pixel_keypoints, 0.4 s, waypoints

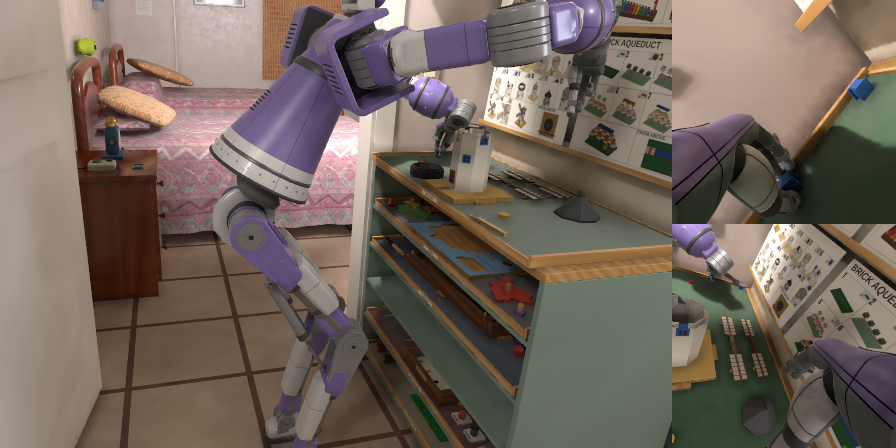R 527 -256 1208, -5 94 34, 47 -28 84, 96, tips 15 -10 124, 23 105 125, 7 105 126, -10 40 66. L 364 -255 1902, -26 77 59, -3 60 -80, 23, tips 15 -28 125, 24 -66 126, 6 -66 126, -10 -40 66. Base. Camera 1235, 5 -94 -35

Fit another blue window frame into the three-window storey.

R746242500732331500737323500t500500500m500500500r500500500 L616345500603393503602386497t500494500i500507500m500506500r500500500 B500500500
